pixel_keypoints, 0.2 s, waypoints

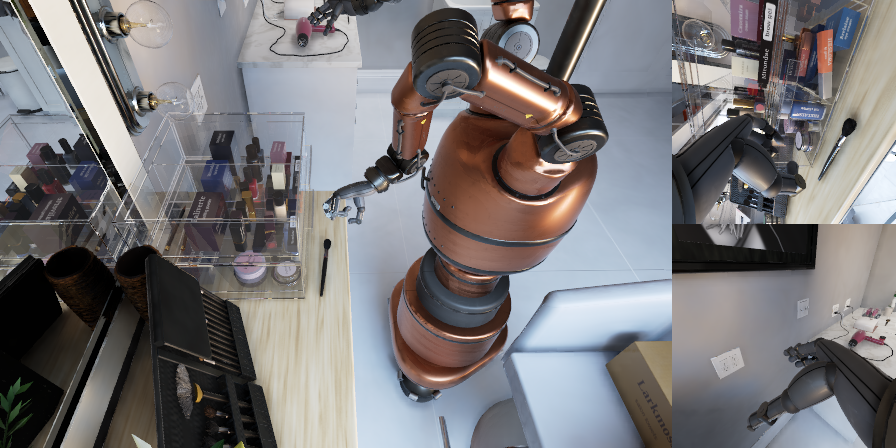R -49 -557 1092, -72 66 23, -44 -69 58, 81, tips 13 -10 103, 18 89 104, 3 90 105, -11 90 102. L 12 -2 904, -22 93 29, 98 19 11, 17, tips 13 -19 90, 14 -61 91, 5 -36 63, -9 -34 56. Camera 779, 1 -68 -74

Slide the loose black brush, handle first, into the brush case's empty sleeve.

R513153500 L514436521509510520497506521t501492498i501508498m500500498r500500498
